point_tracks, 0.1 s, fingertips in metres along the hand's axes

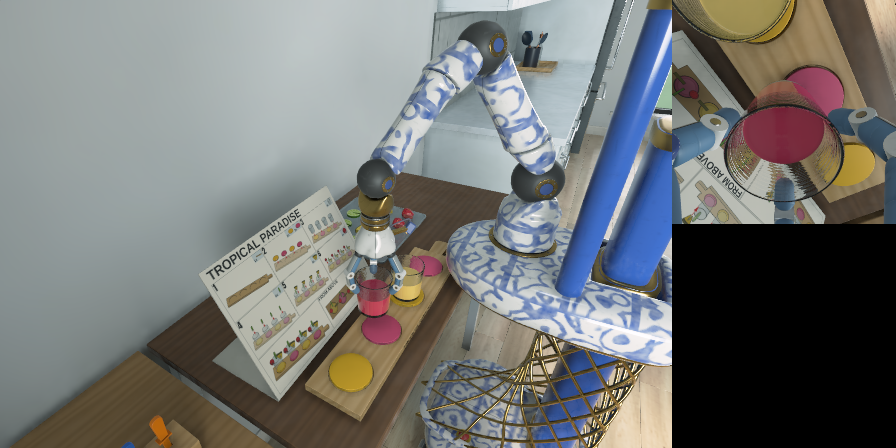R 85 128 853, 3 86 51, -6 52 -85, 75, tips 0 -46 147, 39 23 146, -39 23 147. Base. Camera 691, -4 -85 -52
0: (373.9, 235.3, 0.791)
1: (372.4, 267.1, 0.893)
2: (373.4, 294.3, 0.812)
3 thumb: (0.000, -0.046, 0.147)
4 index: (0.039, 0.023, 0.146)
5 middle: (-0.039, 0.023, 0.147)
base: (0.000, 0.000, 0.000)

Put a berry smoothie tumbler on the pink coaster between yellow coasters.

0: (374.0, 234.7, 0.791)
1: (372.5, 268.5, 0.887)
2: (373.4, 291.5, 0.818)
3 thumb: (0.000, -0.030, 0.144)
4 index: (0.019, 0.011, 0.142)
5 middle: (-0.019, 0.012, 0.142)
